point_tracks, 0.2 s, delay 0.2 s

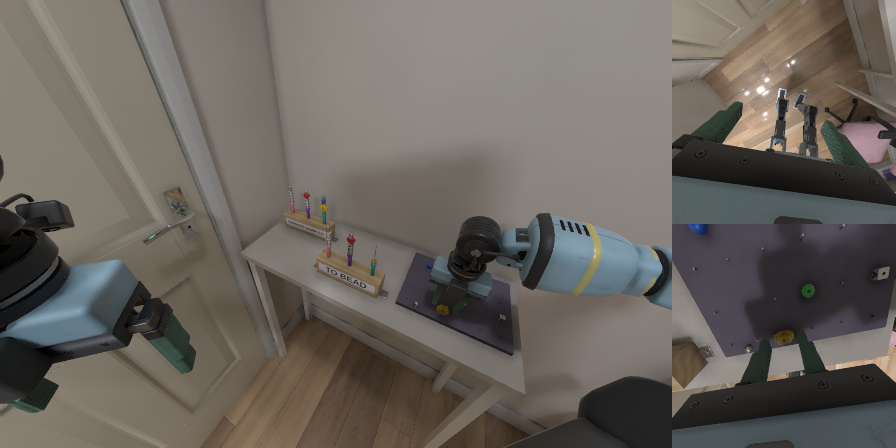R 272 196 553, 0 80 60, 87 30 -39, 37. L -211 144 213, 0 80 60, 97 -15 21, 110. Base. Camera 1340, 0 -80 -60
0: (461.7, 269.5, 0.481)
1: (433.0, 297.4, 0.564)
2: (457.7, 307.5, 0.542)
10: (2.1, 297.8, 0.142)
11: (188.9, 355.3, 0.227)
12: (28.5, 395.2, 0.200)
base: (0.000, 0.000, 0.000)

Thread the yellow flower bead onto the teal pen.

0: (458.6, 275.7, 0.493)
1: (431.0, 302.1, 0.577)
2: (455.1, 312.3, 0.554)
